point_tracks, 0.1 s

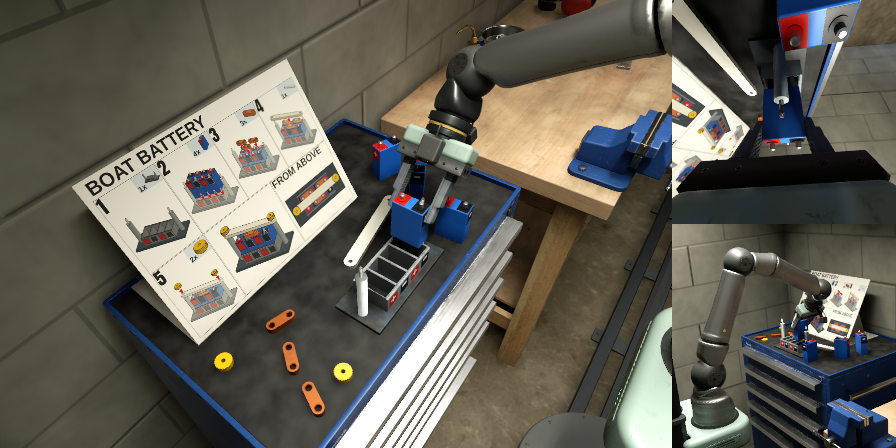R 123 -26 727, -37 91 19, 79 42 -45, 56. Camera 1603, -7 -69 -72
0: (442.9, 136.4, 0.704)
1: (391.9, 197.7, 0.744)
2: (432.6, 216.7, 0.710)

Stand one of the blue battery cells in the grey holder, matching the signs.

0: (442.1, 142.8, 0.713)
1: (394.4, 204.5, 0.750)
2: (429.4, 220.8, 0.720)
